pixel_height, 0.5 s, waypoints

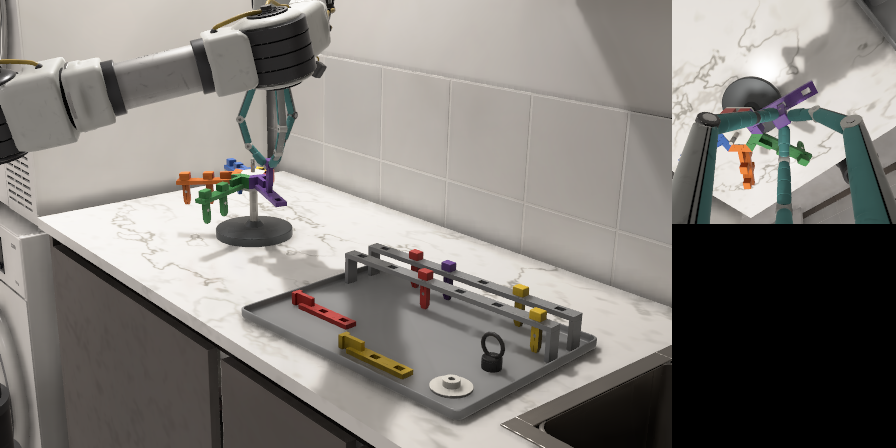R -117 414 1648, -4 100 3, -59 0 -81, 13, tips 0 -14 199, 9 6 199, -12 7 199. Base. Camera 588, 0 31 95, 100 0 0

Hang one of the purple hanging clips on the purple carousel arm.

R269182128500500500487t500507498i493497498m510493496 B500500500
